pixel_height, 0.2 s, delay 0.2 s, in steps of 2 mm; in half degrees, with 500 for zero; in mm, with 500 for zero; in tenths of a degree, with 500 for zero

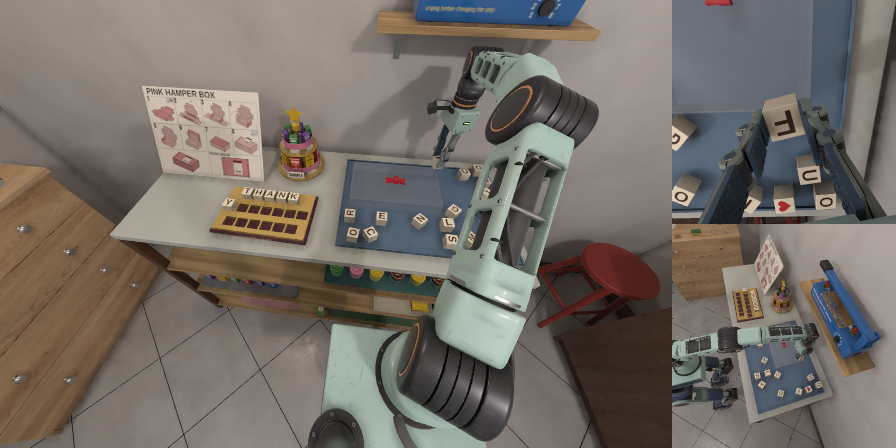R 359 491 644, 0 100 0, -12 0 99, 33. Base. Camera 1431, 0 81 59, 100 0 0

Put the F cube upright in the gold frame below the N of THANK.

R409162470499470500494 B500500500
